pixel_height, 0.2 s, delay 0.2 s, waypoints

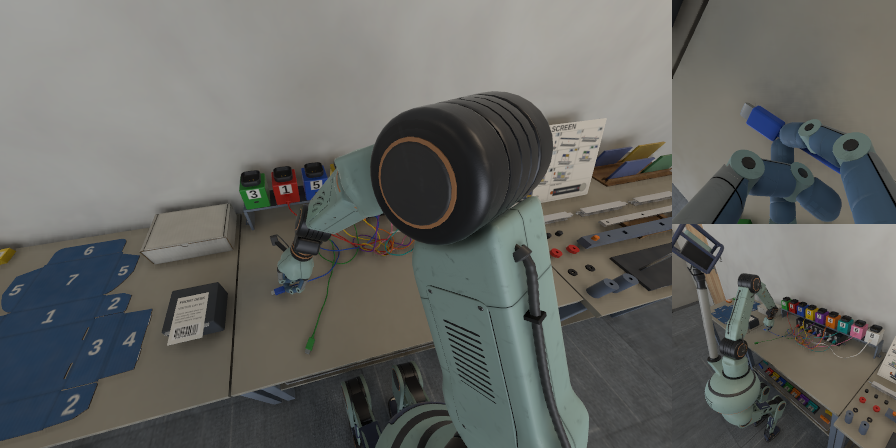R -142 602 291, -38 91 -16, 85 41 35, 12, tips 0 28 102, 7 1 144, -6 2 144. Base. Camera 644, 0 75 66, 100 0 0

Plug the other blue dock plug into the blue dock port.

R294275081502423500498i491500496m511499495 B500500500
